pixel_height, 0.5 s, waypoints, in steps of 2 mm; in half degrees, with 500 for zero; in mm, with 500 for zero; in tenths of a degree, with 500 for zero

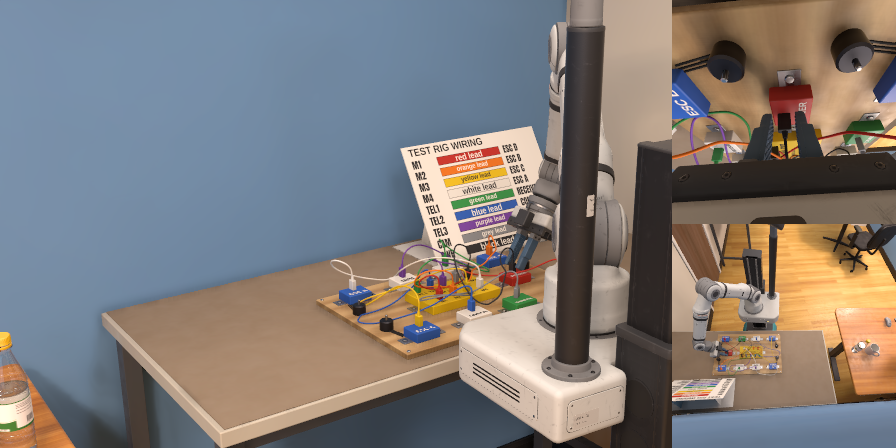R 377 702 1945, -45 85 -28, 53 0 -85, 24. Base. Camera 1576, -1 29 96, 100 3 0

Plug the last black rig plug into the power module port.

R523218489500500501500 B500500500
